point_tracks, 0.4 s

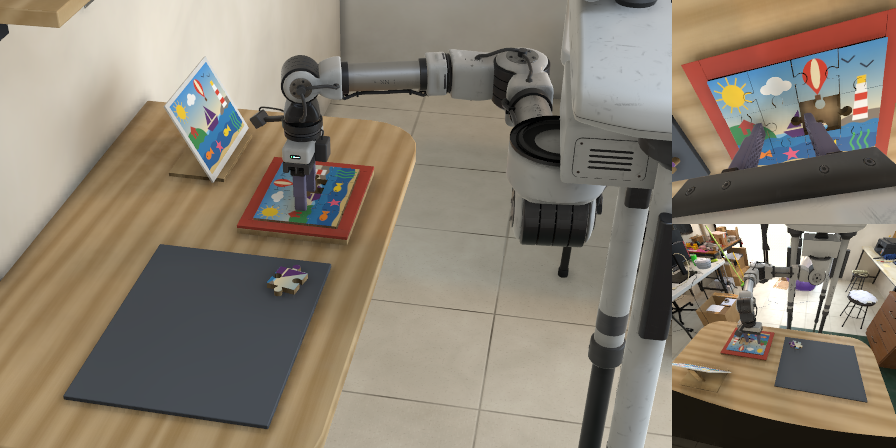R -55 -53 1912, 2 84 55, 21 -54 82, 55. Base. Camera 1030, -2 -84 -54
0: (301.9, 133.3, 1.846)
1: (299.2, 204.1, 1.881)
2: (309.1, 182.3, 1.943)
base: (0.000, 0.000, 0.000)

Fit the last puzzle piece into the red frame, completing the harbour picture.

0: (301.3, 126.4, 1.836)
1: (298.8, 197.8, 1.870)
2: (308.4, 176.0, 1.932)
